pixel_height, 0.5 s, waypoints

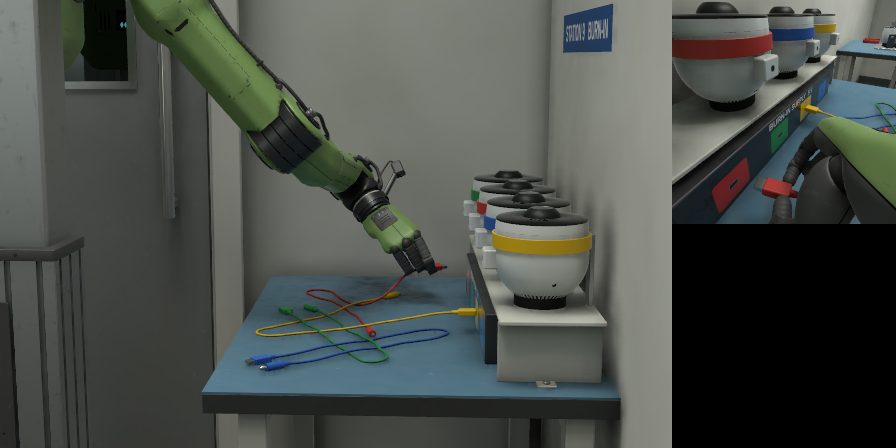R 156 360 1739, 54 84 8, 18 -2 -98, 4, tips 18 33 106, 18 60 107, 7 44 63, -10 42 56. Base. Camera 406, 0 16 99, 100 1 0

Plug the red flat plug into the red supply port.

R441287021501527506496t500504498i501494497m500501500r500501500 B500500500
